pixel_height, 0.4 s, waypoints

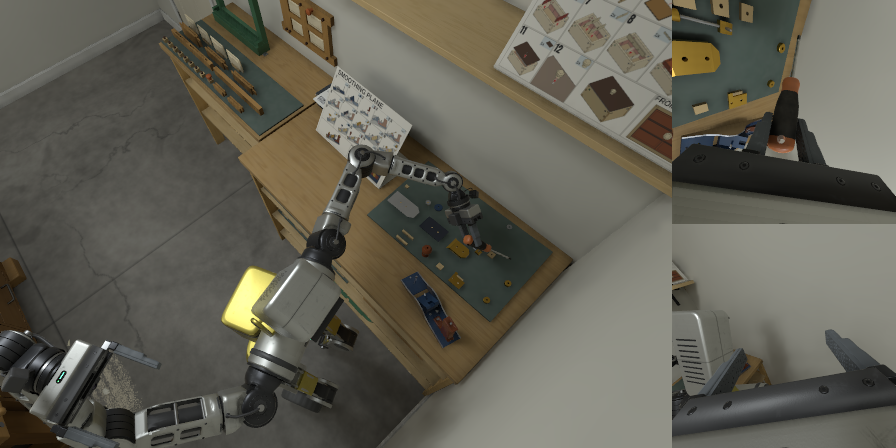R -367 638 31, 92 24 -31, -30 -7 -95, 110. L 358 1140 518, 34 59 -73, 43 -79 -44, 32. Base. Camera 1321, -6 88 46, 100 7 0

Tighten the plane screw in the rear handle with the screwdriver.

R131401683 L470263183464471559468 B500500500
